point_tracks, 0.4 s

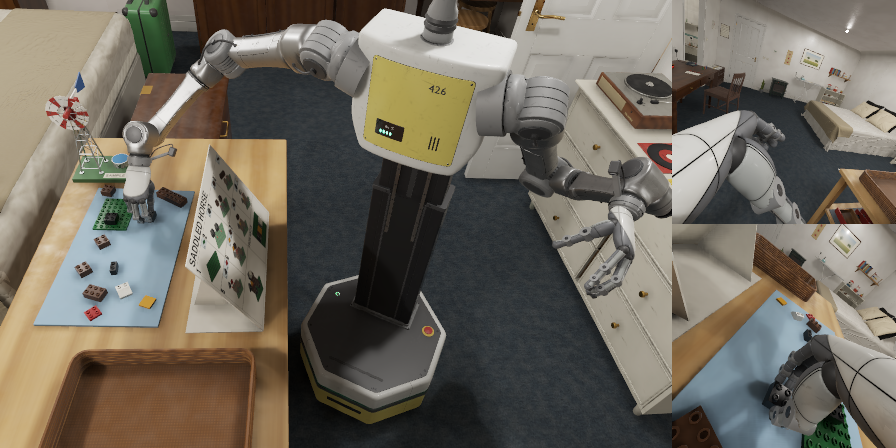R -558 -30 1416, -7 69 72, -8 71 -70, 28, tips 15 26 134, 26 71 135, 7 70 135, -11 43 71. L 475 78 950, -82 52 25, -20 -67 71, 104, tips 9 10 133, 25 -112 135, 6 -113 135, -11 -113 131. Camera 1066, 7 -69 -72
0: (138.1, 182.3, 1.330)
1: (150.1, 207.1, 1.433)
2: (144.4, 218.5, 1.399)
3: (0.015, 0.026, 0.134)
4: (0.026, 0.071, 0.135)
5: (0.007, 0.070, 0.135)
6: (-0.011, 0.043, 0.071)
10: (632.1, 231.4, 0.920)
11: (556.7, 240.5, 0.994)
12: (591.6, 285.9, 0.906)
13: (0.009, 0.010, 0.133)
14: (0.025, -0.112, 0.135)
15: (0.006, -0.113, 0.135)
16: (-0.011, -0.113, 0.131)

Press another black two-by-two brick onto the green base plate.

0: (133.2, 173.2, 1.313)
1: (144.7, 201.3, 1.409)
2: (139.3, 208.2, 1.388)
3: (0.019, 0.061, 0.122)
4: (0.023, 0.053, 0.130)
5: (0.006, 0.054, 0.128)
6: (-0.011, 0.044, 0.066)
10: (632.1, 231.4, 0.920)
11: (556.7, 240.5, 0.994)
12: (591.7, 285.9, 0.906)
